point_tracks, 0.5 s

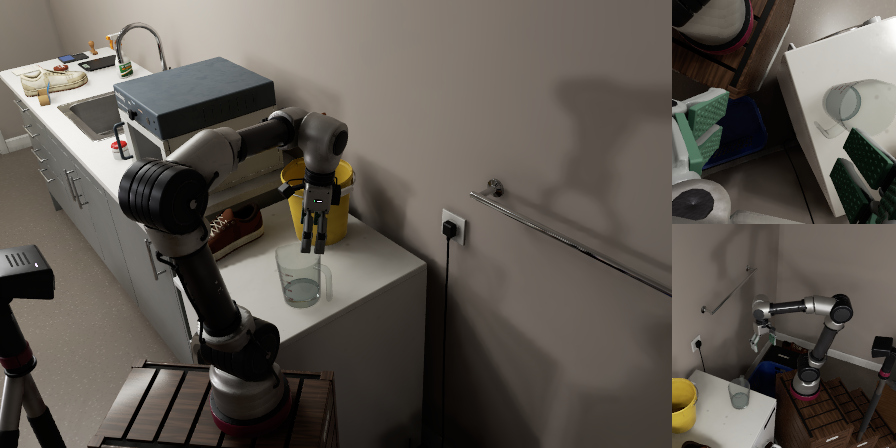R -54 26 1369, -12 82 56, -4 -56 82, 100. Camera 1089, -5 -84 -54
0: (316.8, 188.9, 1.302)
1: (311.4, 250.7, 1.319)
2: (310.7, 219.6, 1.418)

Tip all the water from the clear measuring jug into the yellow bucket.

0: (298.3, 199.2, 1.390)
1: (283.9, 253.8, 1.421)
2: (302.1, 224.0, 1.511)
